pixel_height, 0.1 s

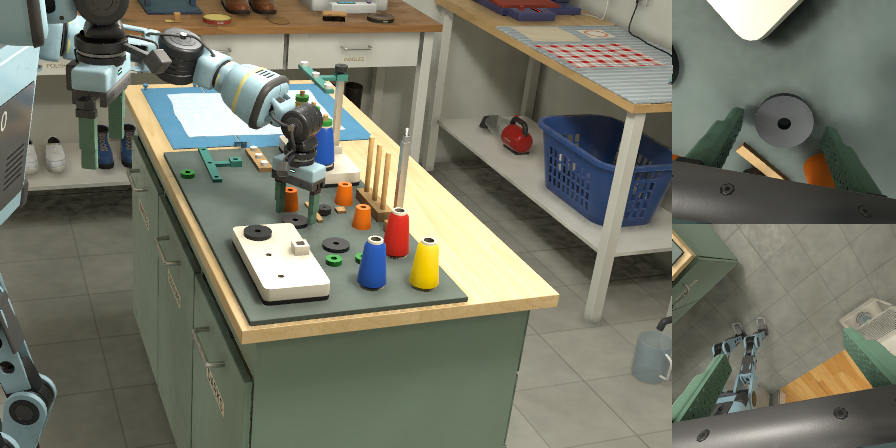R -283 504 1282, 0 100 0, -9 0 -100, 110. L -18 898 1961, 0 100 1, -81 0 58, 77. Base. Camera 936, 3 42 91, 100 -8 0

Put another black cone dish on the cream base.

R103143432 L294216028500500500460
